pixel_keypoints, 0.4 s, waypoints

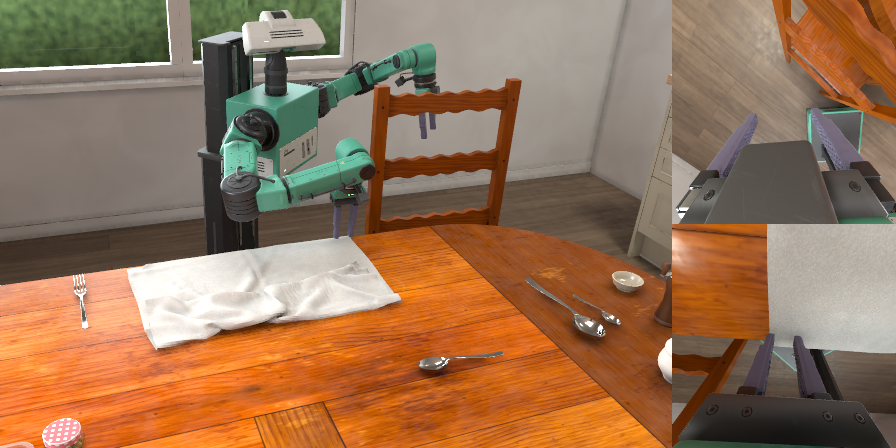R 19 22 1713, -8 83 55, -94 12 -31, 28. L 285 -290 2030, 13 90 42, -42 43 -80, 80. Camera 1552, 4 -89 -45

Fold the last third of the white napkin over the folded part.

R511460503515517503498520503 L588302500
